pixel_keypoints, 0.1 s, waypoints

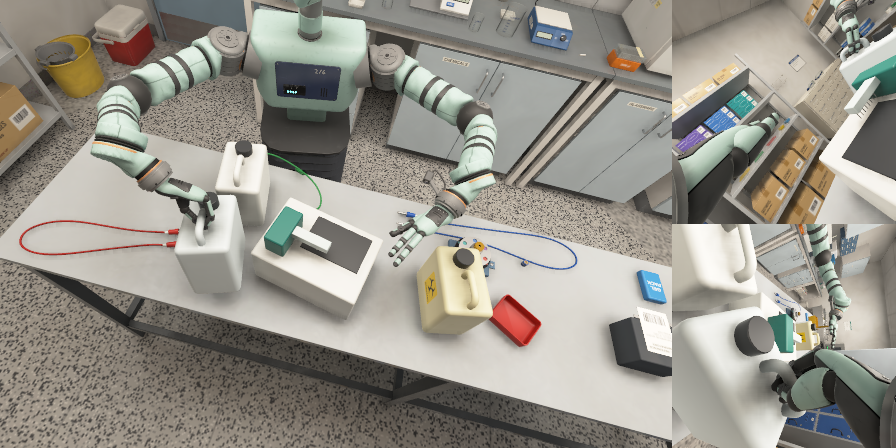R -286 5 699, -2 88 47, 98 -7 17, 0, tips 14 48 99, 20 47 103, 5 42 100. L 150 54 725, -41 73 55, 53 -30 79, 25, tips 47 -87 62, 23 -121 81, 4 -129 86. Base. Camera 853, 11 -52 -85

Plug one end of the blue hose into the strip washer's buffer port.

R347412499353496499363495498t506528475i496480490m499490494 L601472501573528504564541497t499500500i500500500m499500499 B500500500
